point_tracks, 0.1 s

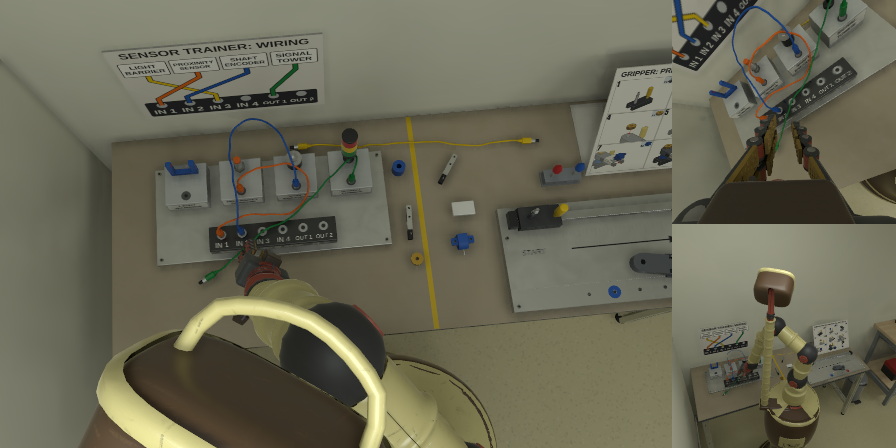R -166 62 1322, -20 -25 95, 85 44 29, 24. Camera 1485, 0 -26 -96
0: (260.1, 271.4, 1.208)
1: (245.8, 248.4, 1.316)
2: (264.5, 257.4, 1.328)

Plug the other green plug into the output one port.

0: (254.6, 264.0, 1.213)
1: (238.5, 249.5, 1.323)
2: (256.3, 260.2, 1.335)
